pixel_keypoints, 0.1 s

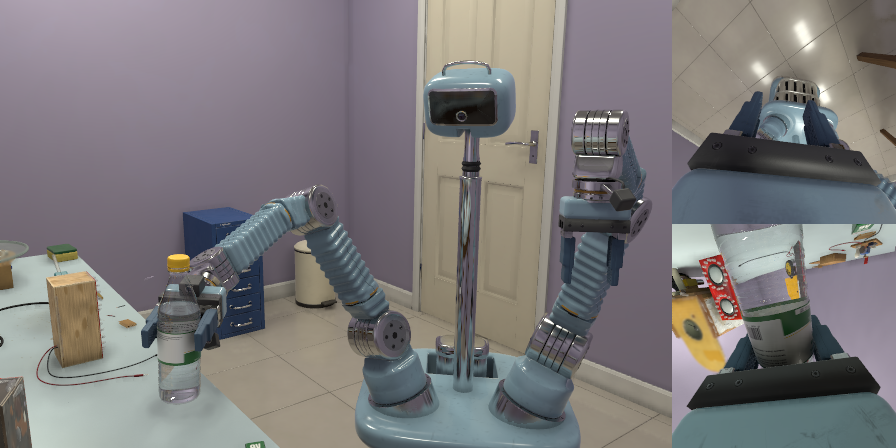R -232 162 847, -6 34 -94, 100 5 -5, 65. L 401 82 934, -1 99 16, -98 -3 18, 58. Camera 463, -1 -98 -21

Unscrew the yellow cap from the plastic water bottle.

R392603523354655520409659531 L720447527689555522740561512
